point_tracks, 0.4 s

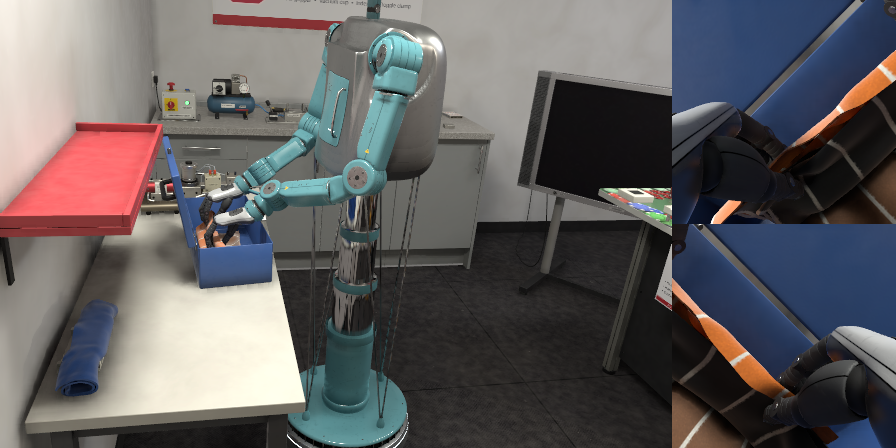R -386 -5 1810, -35 90 24, -86 -21 -46, 2, tips 15 43 125, 21 60 126, 4 60 126. L -333 67 1657, -33 90 28, 91 22 36, 5, tips 15 -45 125, 22 -64 125, 5 -64 125. Base. Camera 768, 6 -93 -37
0: (222.6, 186.1, 1.781)
1: (214.2, 222.2, 1.815)
2: (207.5, 220.8, 1.805)
3: (0.015, 0.043, 0.125)
4: (0.021, 0.060, 0.126)
5: (0.004, 0.060, 0.126)
10: (230.1, 208.3, 1.623)
11: (222.4, 247.4, 1.662)
12: (214.0, 245.6, 1.653)
13: (0.015, -0.045, 0.125)
14: (0.022, -0.064, 0.125)
15: (0.005, -0.064, 0.125)
base: (0.000, 0.000, 0.000)

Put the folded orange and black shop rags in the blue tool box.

0: (223.5, 188.4, 1.784)
1: (219.9, 224.9, 1.824)
2: (213.6, 224.3, 1.816)
3: (0.018, 0.067, 0.115)
4: (0.020, 0.045, 0.120)
5: (0.005, 0.051, 0.122)
10: (231.6, 210.5, 1.628)
11: (228.1, 249.7, 1.669)
12: (221.1, 249.0, 1.663)
13: (0.017, -0.067, 0.116)
14: (0.020, -0.051, 0.122)
15: (0.005, -0.057, 0.123)
